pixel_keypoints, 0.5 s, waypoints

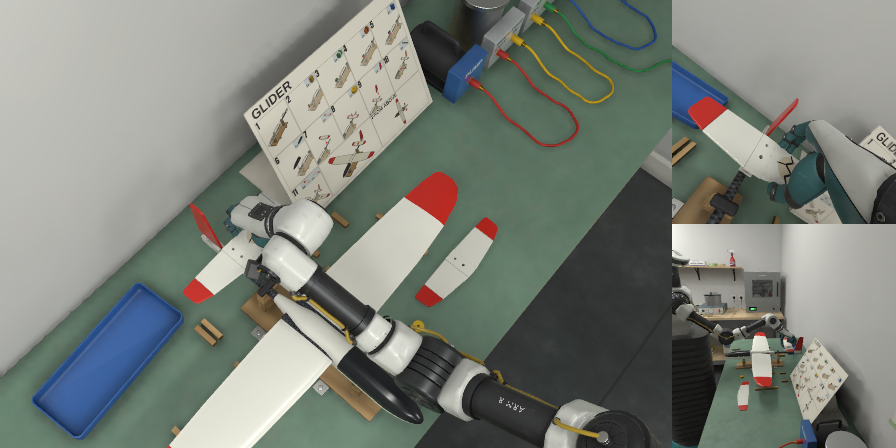R -152 29 1401, -7 40 91, -77 -60 21, 51, tips 15 14 124, 24 81 125, 7 80 125, -10 40 57, -21 41 52. Base. Camera 1441, 3 -43 -90

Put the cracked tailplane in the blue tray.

R437480436433522449410488436t501517497i500490499m500492499r499503498l500500500 B500500500
